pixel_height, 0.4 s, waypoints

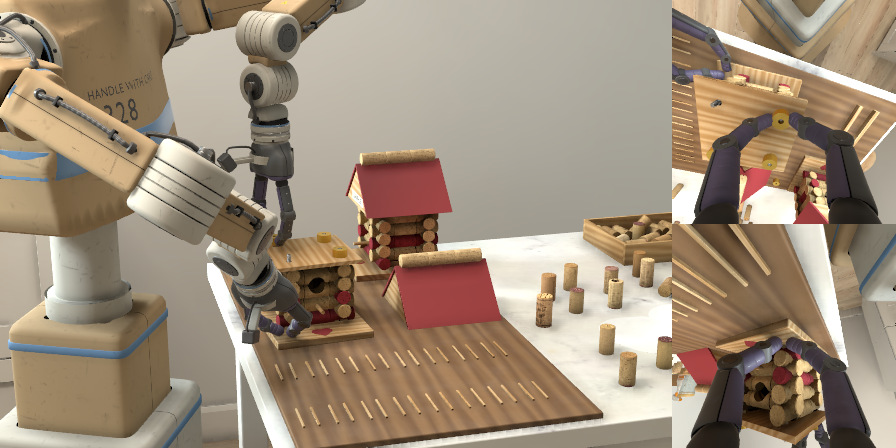R -83 622 1535, 20 75 63, -95 1 30, 4, tips 0 -10 146, 0 10 147. L -103 513 1659, 0 100 0, -55 0 83, 15, tips 0 12 145, 0 -19 146. Base. Camera 658, 0 29 96, 100 1 0

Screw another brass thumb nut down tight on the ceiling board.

R282332030499500501503t500497502i500500501 L272234143500558500485t500481491i500532485 B500500500
